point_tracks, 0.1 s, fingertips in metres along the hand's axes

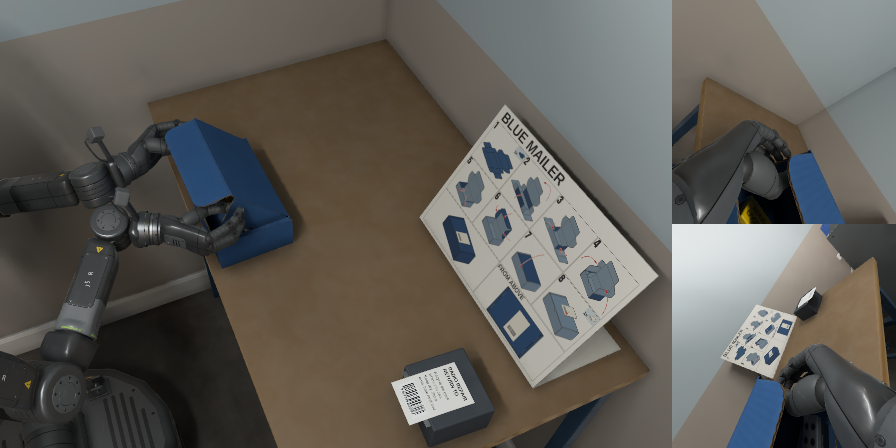R -188 -25 1219, 76 -50 42, 64 68 -36, 1, tips 16 40 123, 21 56 124, 4 57 125, -12 58 122, -27 55 109. L -292 -180 1344, 98 -12 14, 18 67 -72, 17, tips 15 -33 123, 21 -64 124, 4 -65 125, -13 -66 122, -27 -64 109. Base. Camera 1941, 0 -62 -78
0: (178.2, 242.1, 1.169)
1: (230.3, 205.5, 1.223)
2: (237.0, 213.2, 1.216)
3 thumb: (0.016, 0.040, 0.123)
4 index: (0.021, 0.056, 0.124)
5 middle: (0.004, 0.057, 0.125)
6 ring: (-0.012, 0.058, 0.122)
7 little: (-0.027, 0.055, 0.109)
10: (132.6, 141.5, 1.327)
11: (192.9, 140.5, 1.331)
12: (192.3, 130.2, 1.357)
13 thumb: (0.015, -0.033, 0.123)
14 index: (0.021, -0.064, 0.124)
15 middle: (0.004, -0.065, 0.125)
16 ring: (-0.013, -0.066, 0.122)
17 little: (-0.027, -0.064, 0.109)
base: (0.000, 0.000, 0.000)

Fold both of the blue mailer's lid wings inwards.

0: (178.5, 242.5, 1.170)
1: (230.6, 206.2, 1.225)
2: (237.0, 213.4, 1.218)
3 thumb: (0.016, 0.046, 0.121)
4 index: (0.021, 0.053, 0.124)
5 middle: (0.004, 0.055, 0.124)
6 ring: (-0.012, 0.056, 0.122)
10: (123.4, 141.4, 1.324)
11: (183.9, 141.8, 1.324)
12: (183.5, 128.7, 1.357)
13 thumb: (0.015, -0.026, 0.124)
14 index: (0.021, -0.068, 0.125)
15 middle: (0.004, -0.069, 0.125)
16 ring: (-0.012, -0.071, 0.121)
17 little: (-0.027, -0.071, 0.109)
